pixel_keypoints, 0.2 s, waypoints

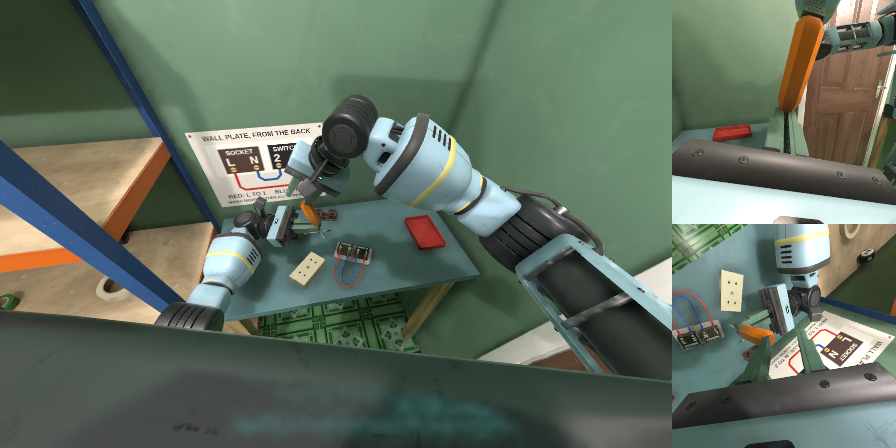R -80 -64 496, -49 39 78, -85 -39 -35, 34. L -54 5 601, 96 0 -28, -15 83 -53, 4. Base. Head 6 47. Camera 1444, 0 -68 -73

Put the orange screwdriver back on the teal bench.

R487412514475468512451451508 L440500498478504501479496494 B502500498
